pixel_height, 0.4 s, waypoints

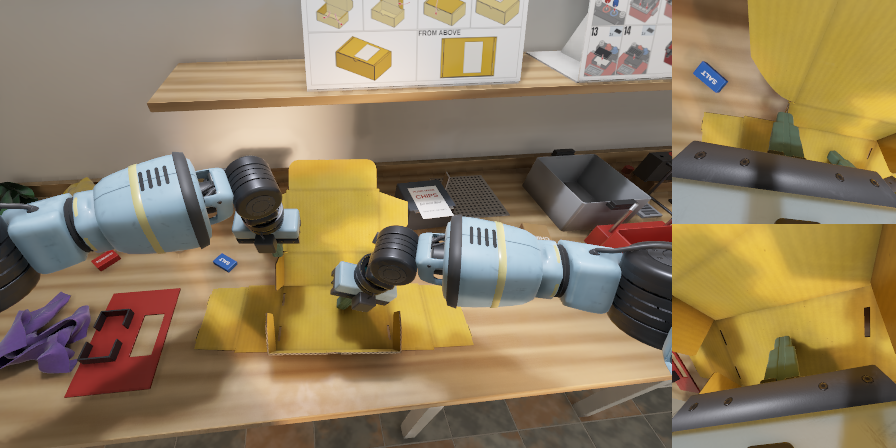R 14 555 319, -38 92 14, 93 38 1, 0. L -121 480 396, 0 97 23, 100 0 0, 0. Base. Head 0 46. Camera 571, 0 71 70, 100 0 0

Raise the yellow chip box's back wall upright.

R342305002500500499500 L274267086520500500500 B500500500
